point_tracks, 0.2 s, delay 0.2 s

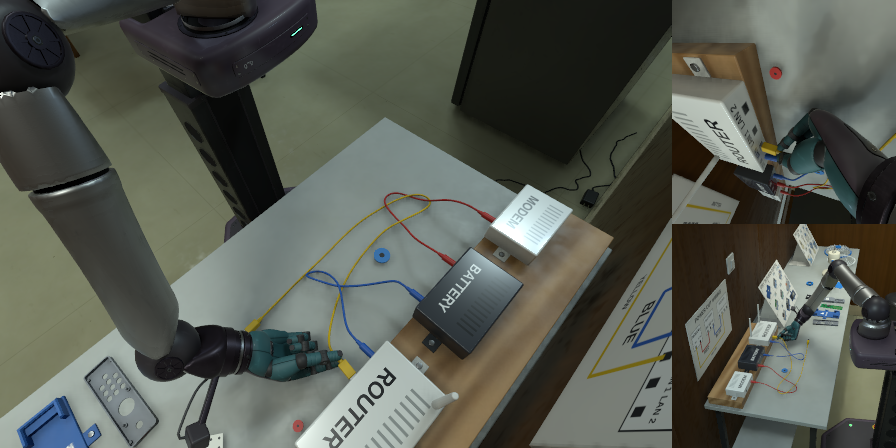R -3 212 528, 99 -11 -1, 6 52 85, 0, tips 10 38 124, 16 53 126, 6 43 65, -10 41 57, -21 40 52. Base. Camera 621, -7 -53 -85
0: (256.6, 367.8, 0.529)
1: (332.8, 358.6, 0.520)
2: (333.7, 360.9, 0.537)
3: (0.010, 0.038, 0.124)
4: (0.016, 0.053, 0.126)
5: (0.006, 0.043, 0.065)
6: (-0.010, 0.041, 0.057)
7: (-0.021, 0.040, 0.052)
base: (0.000, 0.000, 0.000)

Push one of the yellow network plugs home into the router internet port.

0: (261.2, 370.0, 0.525)
1: (338.1, 361.4, 0.515)
2: (338.9, 363.7, 0.531)
3: (0.017, 0.055, 0.119)
4: (0.020, 0.035, 0.119)
5: (0.006, 0.044, 0.063)
6: (-0.010, 0.042, 0.056)
7: (-0.021, 0.042, 0.051)
